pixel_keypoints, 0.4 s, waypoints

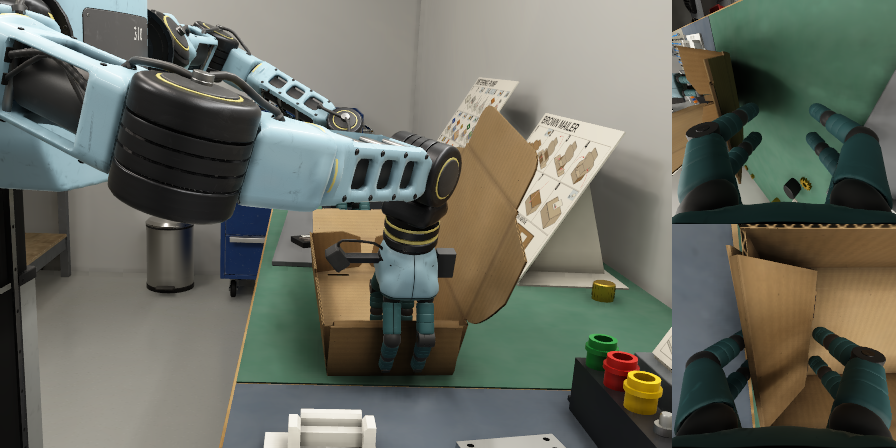R 71 137 849, -7 88 47, -10 -47 88, 58, tips 18 -37 131, 19 38 131, -19 37 131, -19 -37 131. L 24 21 1192, 5 85 -52, -10 52 85, 52, tips 19 34 131, 19 -34 131, -19 -34 131, -19 34 131. Base. Camera 357, 4 -97 -22

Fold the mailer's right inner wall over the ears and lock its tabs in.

R564537546562700518551656522t500500500i500500500m500501500r500499500 L510427498511533503516500498t500500500i500500500m500499500r500500500 B500500500
